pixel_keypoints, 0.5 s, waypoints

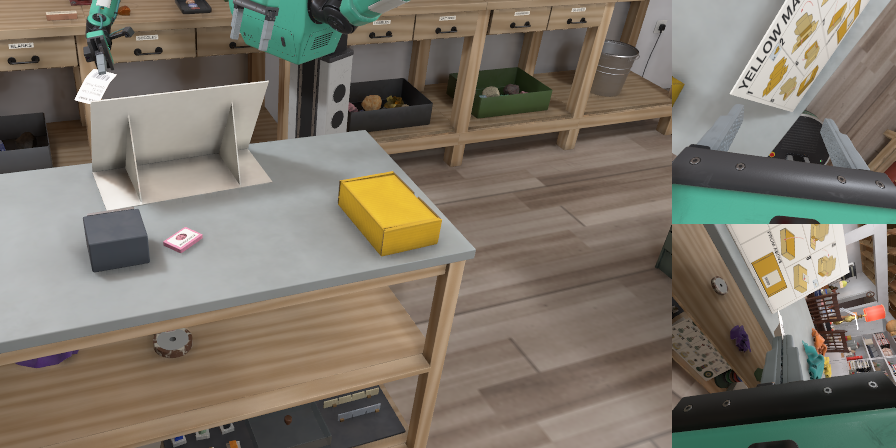R -655 -426 2022, 26 75 -61, -4 -63 -78, 0. L -213 -451 1765, -24 90 37, -76 -41 51, 90. Base. Camera 1823, 7 -83 -56

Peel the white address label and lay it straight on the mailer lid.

R265234501268275499267269502 L422151501397214501428233501 B443541475
